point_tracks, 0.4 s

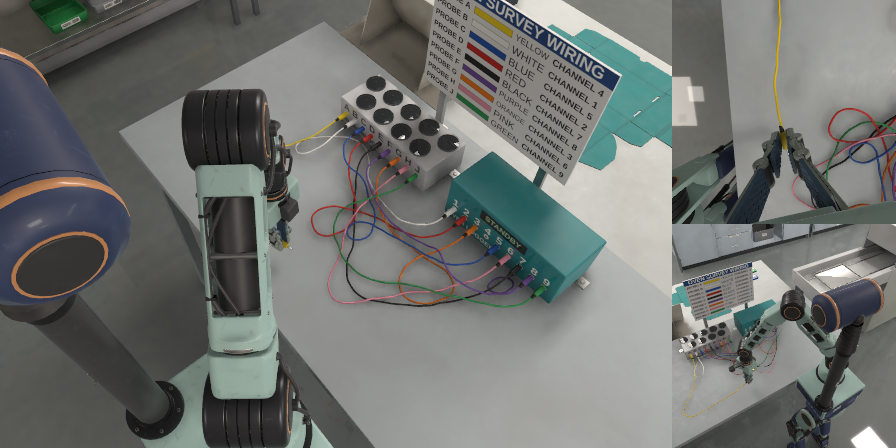R -118 32 1248, 2 54 84, 59 -69 43, 10. Base. Camera 1134, -2 -55 -84
0: (273.4, 206.1, 1.147)
1: (274.9, 242.9, 1.242)
2: (283.9, 233.0, 1.255)
base: (0.000, 0.000, 0.000)

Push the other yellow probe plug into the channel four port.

0: (327.0, 207.7, 1.143)
1: (327.7, 243.6, 1.239)
2: (330.3, 235.8, 1.249)
